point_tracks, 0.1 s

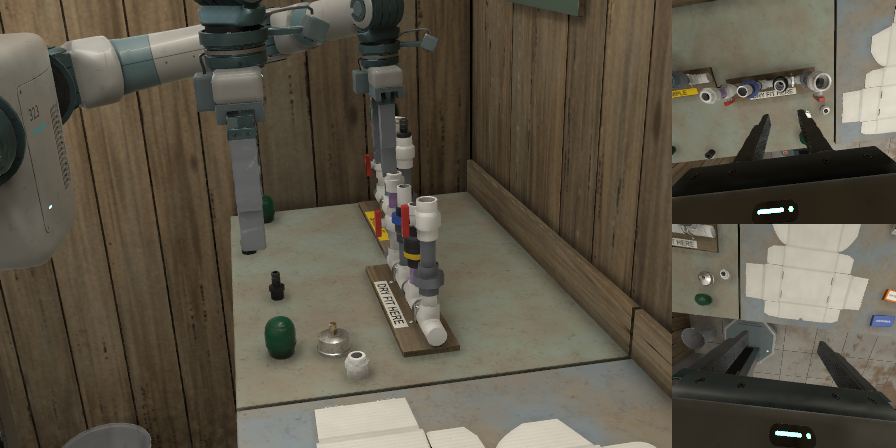R -92 -10 844, 6 93 36, 11 35 -93, 128. L 85 -109 1319, 7 93 35, 15 34 -93, 51. Base. Camera 682, -6 -93 -36
0: (240.4, 106.9, 0.801)
1: (251.2, 193.1, 0.913)
2: (252.3, 238.8, 0.775)
10: (380.4, 90.6, 1.277)
11: (388.6, 165.3, 1.286)
12: (379.8, 154.5, 1.352)
base: (0.000, 0.000, 0.000)

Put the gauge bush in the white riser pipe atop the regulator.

0: (240.6, 107.3, 0.801)
1: (251.4, 193.5, 0.913)
2: (252.4, 239.3, 0.775)
10: (352.9, 107.4, 1.346)
11: (360.2, 178.3, 1.355)
12: (353.2, 167.3, 1.421)
